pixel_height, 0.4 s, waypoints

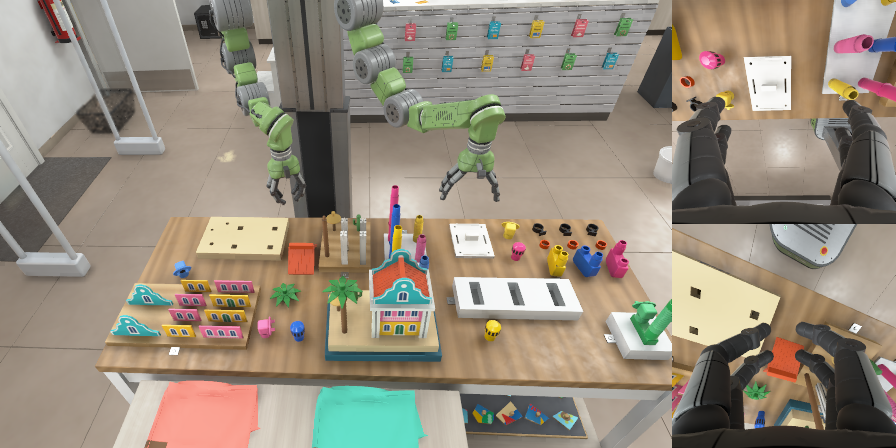R -186 837 1045, 1 100 -1, 94 -1 34, 27, tips 18 -22 146, 18 21 147, -18 21 147, -18 -21 147. L 350 782 962, 1 100 0, -99 1 11, 126, tips 18 74 147, 18 -74 147, -18 -74 147, -18 74 147. Base. Camera 986, -3 68 73, 100 4 0

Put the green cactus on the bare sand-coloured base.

R289195149500500501500t500500501i500500500m500500500r500500500 L470193201500500501500 B502590514
